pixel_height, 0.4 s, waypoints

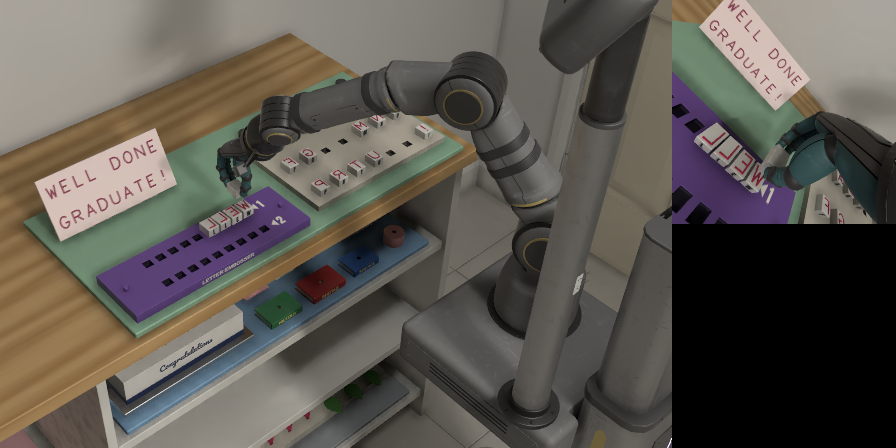R -136 1063 1307, 0 100 0, -68 0 73, 24, tips 13 20 104, 17 57 105, 3 57 105. Base. Camera 1146, 2 66 75, 100 -3 0

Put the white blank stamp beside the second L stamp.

R199213075500500500485t501508498i500495499m500498500 B500500500
